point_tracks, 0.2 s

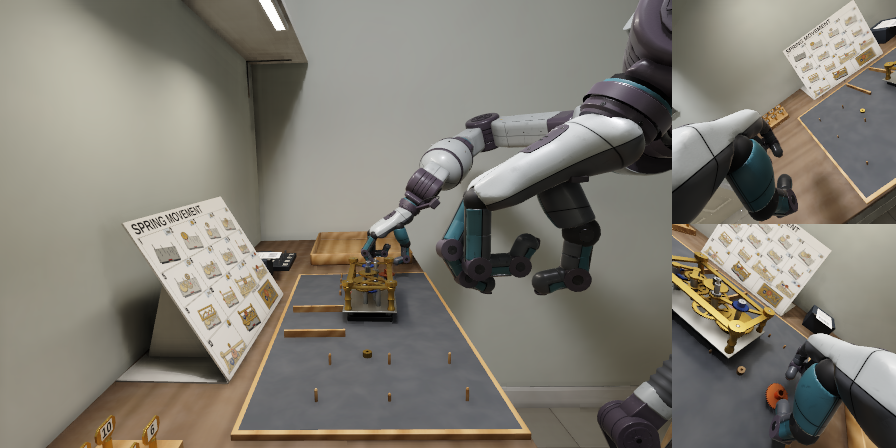R 144 120 1168, 3 99 16, -100 4 -7, 21, tips 24 29 133, 25 88 135, 9 54 93. L 171 68 393, 3 99 16, 99 -1 -12, 18, tips 24 -31 133, 25 -85 135, 9 -54 93. Base. Camera 357, -3 -99 -16
0: (385.0, 223.5, 1.148)
1: (392.5, 264.6, 1.170)
2: (378.2, 265.2, 1.167)
3: (0.024, 0.029, 0.133)
4: (0.025, 0.088, 0.135)
5: (0.009, 0.054, 0.093)
10: (519.0, 168.1, 0.373)
11: (533.8, 294.3, 0.390)
12: (492.3, 293.7, 0.395)
13: (0.024, -0.031, 0.133)
14: (0.025, -0.085, 0.135)
15: (0.009, -0.054, 0.093)
base: (0.000, 0.000, 0.000)

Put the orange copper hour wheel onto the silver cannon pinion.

0: (384.8, 223.7, 1.149)
1: (392.3, 264.7, 1.170)
2: (378.0, 265.4, 1.167)
10: (517.2, 179.2, 0.373)
11: (533.0, 304.9, 0.390)
12: (491.6, 304.4, 0.394)
14: (0.026, -0.085, 0.135)
